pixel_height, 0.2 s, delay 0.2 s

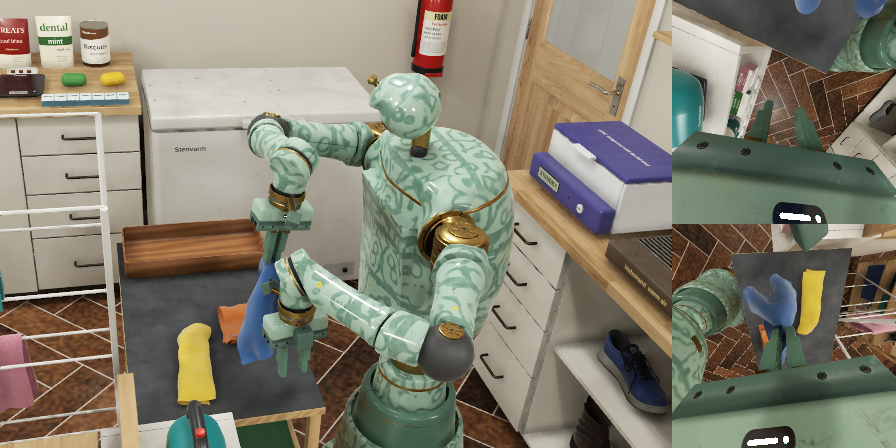R -57 832 1292, -16 99 -5, -89 -16 -43, 8. L 0 962 1119, 0 100 0, 90 0 44, 31. Base. Camera 1132, 4 50 87, 100 -8 0

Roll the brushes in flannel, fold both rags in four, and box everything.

R274259294505477500497 L292366169 B500500500
